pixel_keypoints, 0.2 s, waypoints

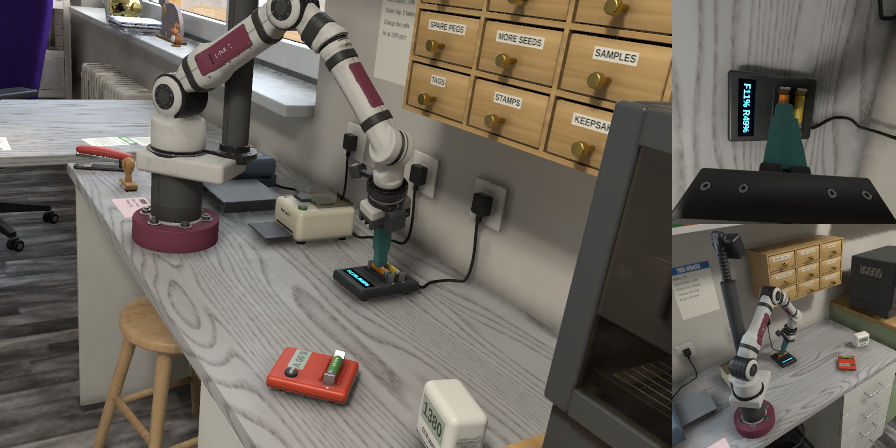R 81 65 1228, -3 77 64, 86 -31 41, 0. Camera 517, 11 -94 -33

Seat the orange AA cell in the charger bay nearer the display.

R547479502
